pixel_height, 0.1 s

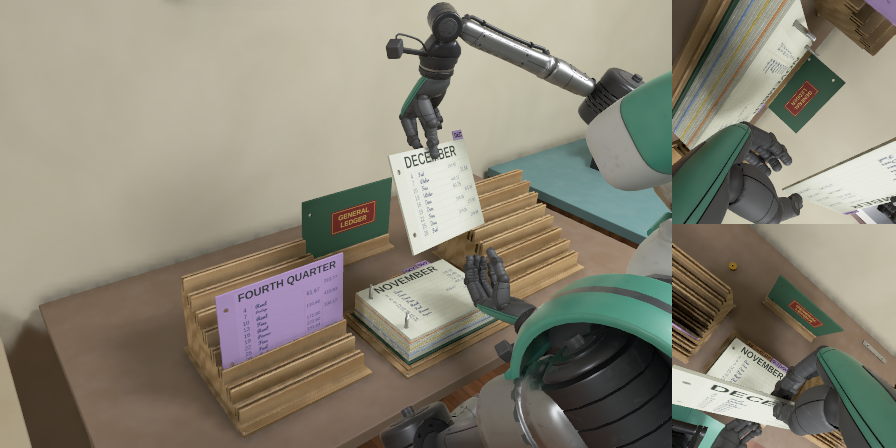R 174 379 961, 30 86 -42, -49 52 71, 0, tips 12 40 124, 23 51 125, 9 54 125, -10 43 56, -22 42 51. L 280 559 896, -21 -70 68, 43 -69 -58, 34, tips 15 -22 124, 21 -71 126, 4 -72 125, -12 -72 121, -27 -74 110. Base. Camera 738, 1 48 88, 100 -2 0

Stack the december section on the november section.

R428152359499500500501t503530485i497488494m496484491r500500500l500500500 L475256186512499509501t500500500m500500500l500500500 B500500500
